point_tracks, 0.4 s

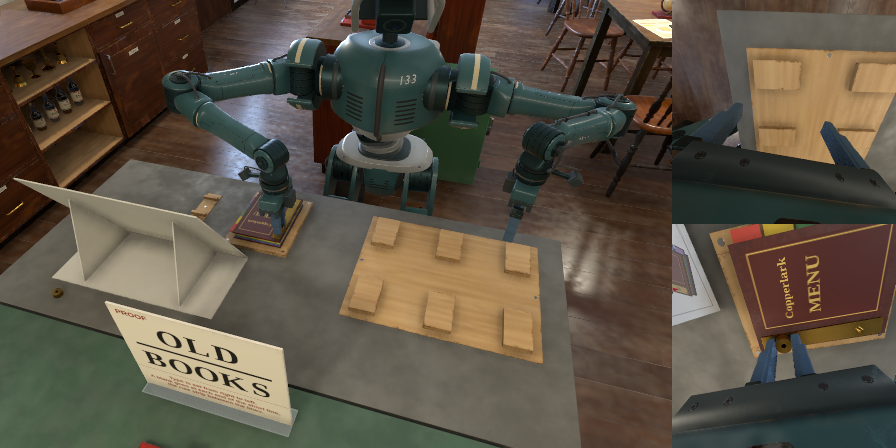R -143 4 1147, 0 74 67, 24 -65 72, 21. L 404 -9 1027, 0 73 68, -47 60 -65, 110. Base. Camera 820, 1 -74 -67
0: (274.3, 186.8, 1.067)
1: (275.7, 229.9, 1.133)
2: (281.0, 219.4, 1.162)
10: (529.1, 176.5, 0.945)
11: (507.3, 236.9, 0.985)
12: (519.7, 202.9, 1.069)
base: (0.000, 0.000, 0.000)

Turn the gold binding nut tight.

0: (274.3, 186.8, 1.067)
1: (271.7, 226.4, 1.142)
2: (284.7, 222.5, 1.154)
10: (528.9, 176.6, 0.946)
11: (507.1, 236.9, 0.985)
12: (519.5, 203.0, 1.069)
